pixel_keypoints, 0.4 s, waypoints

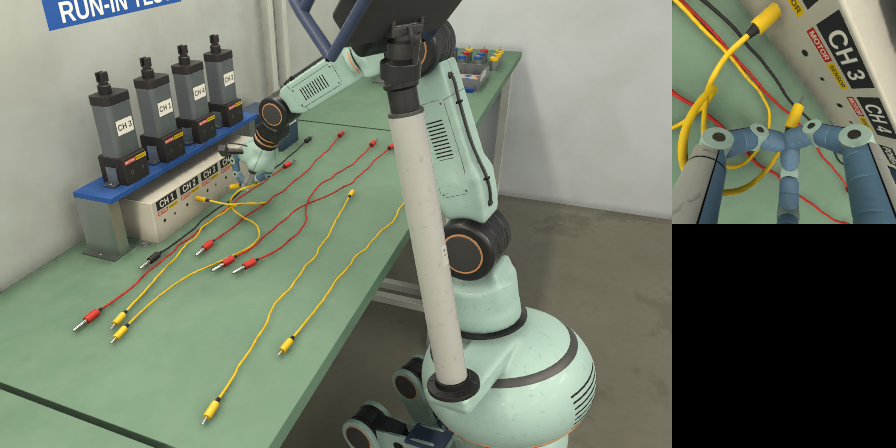R -222 -94 1391, -42 60 68, 13 -70 70, 0, tips 0 -5 133, 9 3 131, -2 8 133. Base. Camera 631, -3 -88 -48

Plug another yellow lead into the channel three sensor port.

R419398509402452508404444508t500506496i492498495m505490493 B499500500
